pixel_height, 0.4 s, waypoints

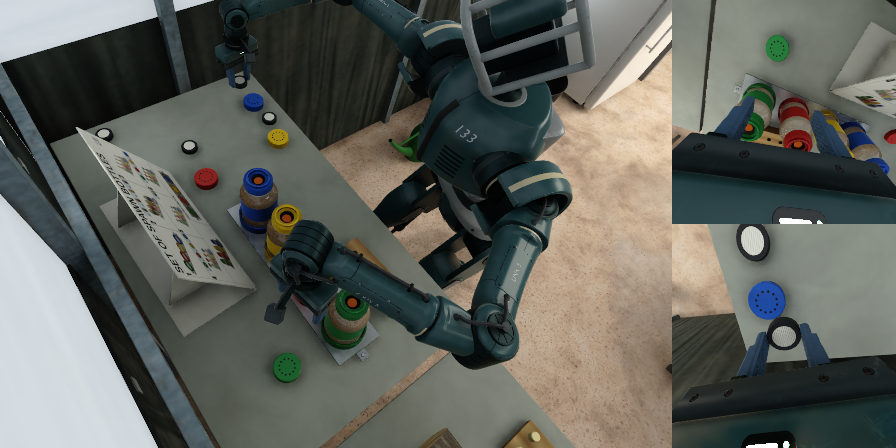R -176 907 1031, 0 100 0, -71 1 -71, 43. L 26 755 293, 0 100 0, -74 0 68, 76. Base. Camera 996, 10 85 52, 99 -12 0

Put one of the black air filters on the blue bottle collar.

R242098139500500500497 L300300241 B500500500
